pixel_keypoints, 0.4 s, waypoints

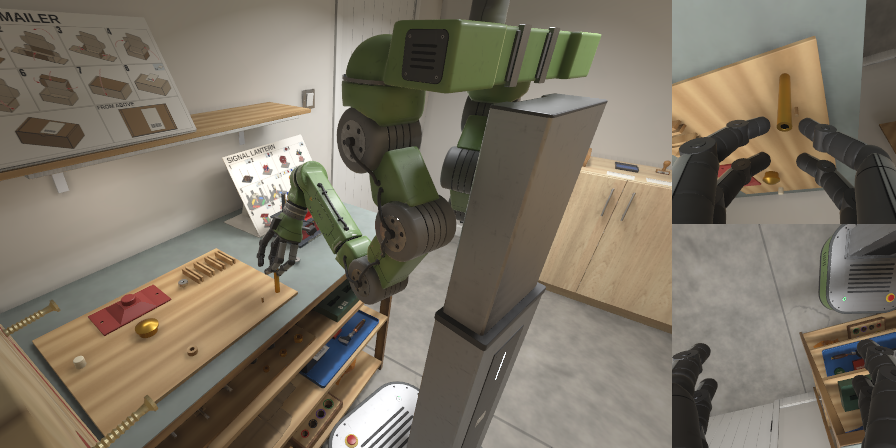R 511 -30 1231, -3 88 48, -76 29 -58, 126, tips 18 -74 147, 18 74 147, -18 74 147, -18 -74 147. L -172 112 906, -41 89 18, 56 41 -72, 25, tips 18 20 146, 18 -20 146, -18 -20 146, -18 20 146. Base. Camera 635, 3 -88 -48

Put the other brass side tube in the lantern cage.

R648440500i500500500m500500500 L452504503438570506432559500t500498500i500502500m500502500r500498500 B500500500
